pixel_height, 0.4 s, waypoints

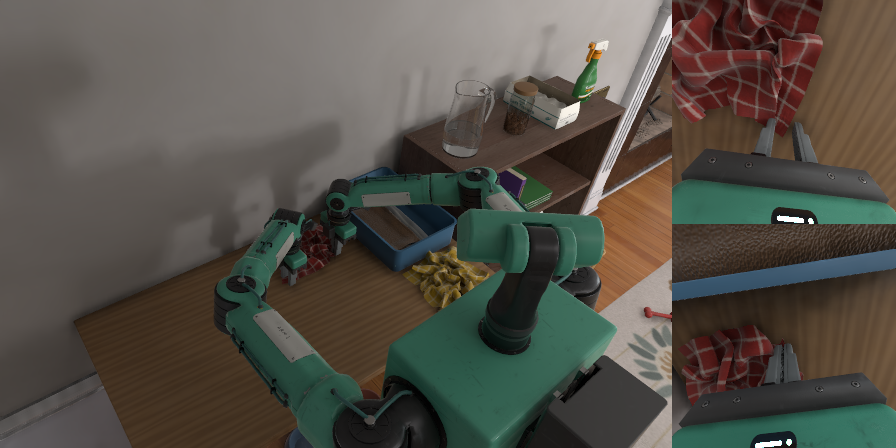R 45 1145 1182, -1 100 0, 63 1 -78, 2. L -90 1142 1063, -2 100 3, 62 3 -78, 26. Base. Camera 1158, 3 66 75, 100 -4 0

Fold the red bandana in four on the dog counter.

R335249010500500500504 L288277012501500501500 B500500500
